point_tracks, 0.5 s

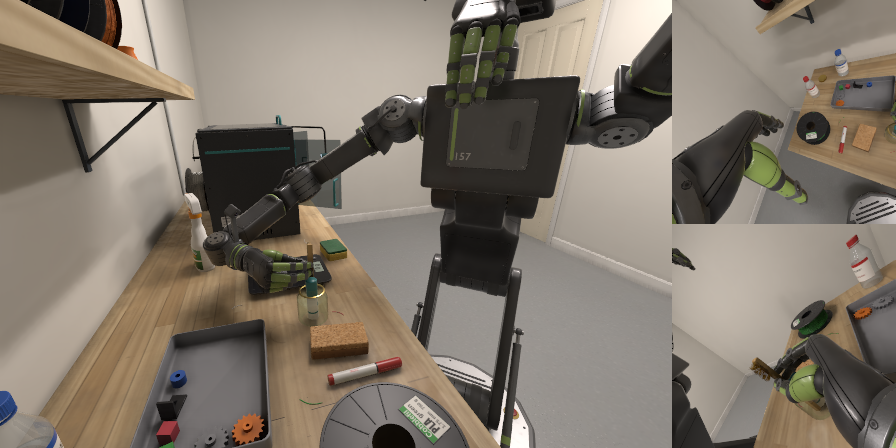R -65 93 654, 98 8 20, 17 32 -93, 3, tips 15 38 124, 24 55 126, 6 55 125, -10 43 56, -22 42 51. L 180 -179 428, 3 94 35, 48 -32 81, 96, tips 15 12 123, 21 -106 124, 4 -106 125, -13 -107 122, -28 -104 102. Camera 439, -3 -94 -35
0: (247.9, 263.0, 0.629)
1: (304.6, 263.4, 0.664)
2: (305.4, 268.1, 0.643)
3: (0.015, 0.038, 0.124)
4: (0.024, 0.055, 0.126)
5: (0.006, 0.055, 0.125)
6: (-0.010, 0.043, 0.056)
7: (-0.022, 0.042, 0.051)
10: (473.0, -4.2, 0.385)
11: (466.9, 97.9, 0.475)
12: (455.3, 96.2, 0.380)
13: (0.015, 0.012, 0.123)
14: (0.021, -0.106, 0.124)
15: (0.004, -0.106, 0.125)
16: (-0.013, -0.107, 0.122)
17: (-0.028, -0.104, 0.102)

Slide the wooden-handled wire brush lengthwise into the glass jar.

0: (247.7, 264.3, 0.630)
1: (304.4, 265.0, 0.664)
2: (305.1, 269.2, 0.645)
3: (0.018, 0.059, 0.116)
4: (0.021, 0.044, 0.120)
5: (0.005, 0.045, 0.120)
7: (-0.021, 0.041, 0.051)
10: (472.9, -4.1, 0.385)
11: (466.9, 97.9, 0.475)
12: (455.3, 96.3, 0.380)
14: (0.022, -0.106, 0.124)
15: (0.005, -0.106, 0.125)
16: (-0.013, -0.087, 0.123)
17: (-0.027, -0.096, 0.106)
